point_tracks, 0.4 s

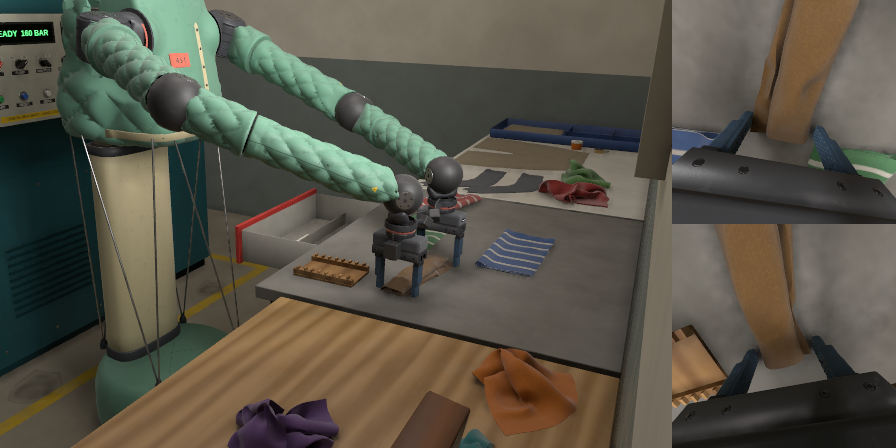R 135 136 1407, -2 95 33, 84 20 -51, 76. L 251 81 1572, -1 95 32, -84 -19 52, 84. Base. Camera 1393, 2 -95 -32
0: (399.3, 233.8, 1.368)
1: (377.4, 279.8, 1.432)
2: (416.1, 290.5, 1.383)
10: (440.5, 209.4, 1.534)
11: (418.1, 251.6, 1.599)
12: (457.1, 260.7, 1.546)
base: (0.000, 0.000, 0.000)

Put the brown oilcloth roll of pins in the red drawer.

0: (399.2, 234.3, 1.369)
1: (377.3, 280.3, 1.432)
2: (415.9, 291.0, 1.383)
10: (440.8, 210.0, 1.535)
11: (418.4, 252.1, 1.600)
12: (457.3, 261.2, 1.547)
